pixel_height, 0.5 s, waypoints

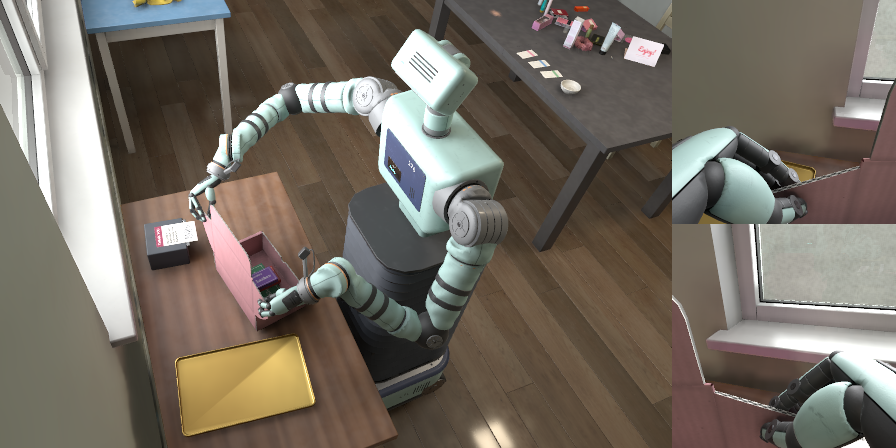R -262 1109 962, 19 71 -68, -96 0 -26, 0, tips 13 32 104, 20 41 105, 3 45 105. L -84 1110 703, -58 71 41, 58 0 82, 0, tips 13 -33 104, 20 -42 105, 4 -45 106. Base. Camera 1302, 6 75 65, 100 -8 0

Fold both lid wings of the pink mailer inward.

R210216193500537500501t502515494i496491496m501495498 L267298192500463500500t502484494i497509496m500507496 B500500500
